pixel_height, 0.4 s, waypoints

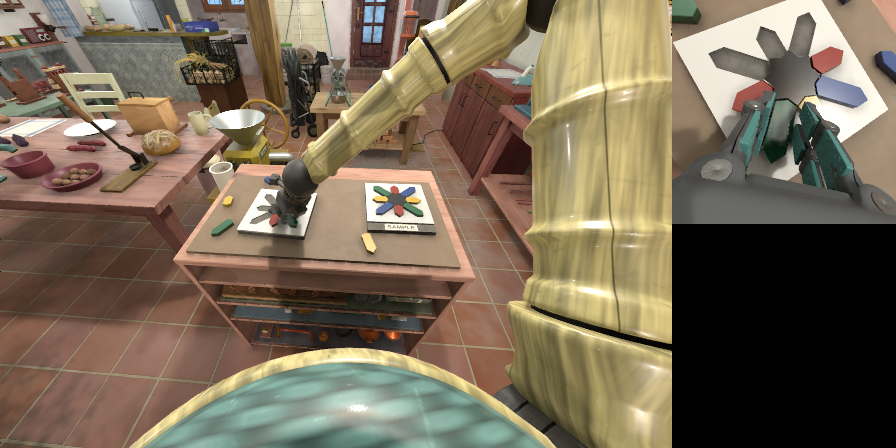R -156 490 537, -32 85 41, 79 0 61, 33. Head -9 45. Camera 553, 0 71 70, 100 0 0

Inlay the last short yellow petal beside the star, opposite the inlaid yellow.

R287211067500500500510
